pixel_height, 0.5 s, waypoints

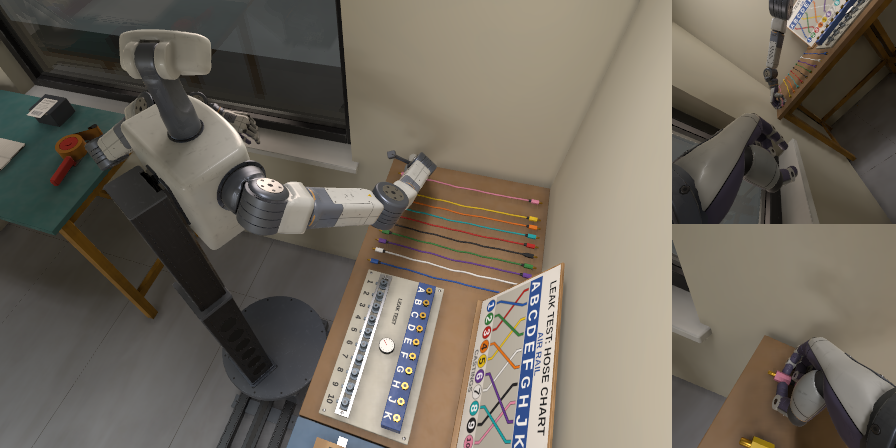R 153 1219 1080, -29 95 11, 36 0 93, 3, tips 18 33 106, 18 58 108, 6 43 74, -10 40 66, -22 39 59. L -387 1082 1163, 38 92 10, -87 32 38, 16, tips 15 -25 124, 15 -68 125, 6 -44 74, -10 -40 66, -21 -39 60. Base. Camera 1203, -7 81 58, 100 8 0

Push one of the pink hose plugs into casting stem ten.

R404173000500500500497t503526483i505476482m500500495r500500495l501501495 L252140121500500500499t500500500i500500500m500500500r500500500l500500500 B500500500
